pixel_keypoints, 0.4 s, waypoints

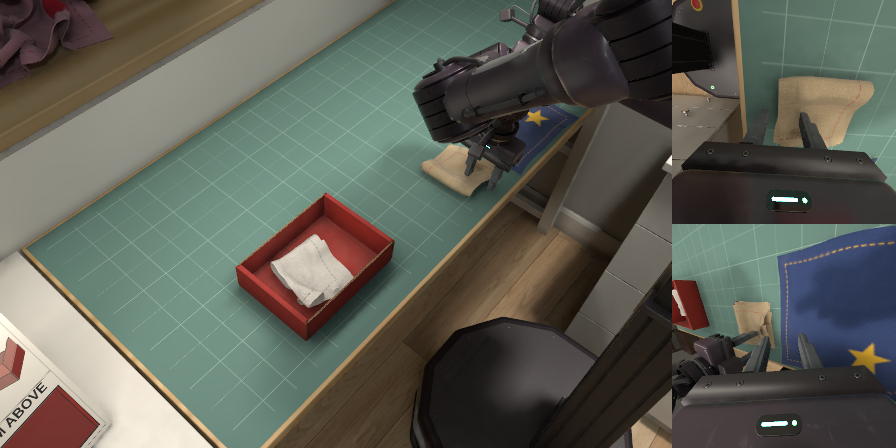R 346 -258 1332, -42 79 44, 52 -19 83, 40. L 292 -96 1297, -6 60 80, -74 -56 37, 44. Base. Camera 979, 3 -61 -79

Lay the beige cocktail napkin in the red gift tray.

R697234500660314500669313500 L657365500629415500655441500 B500500500
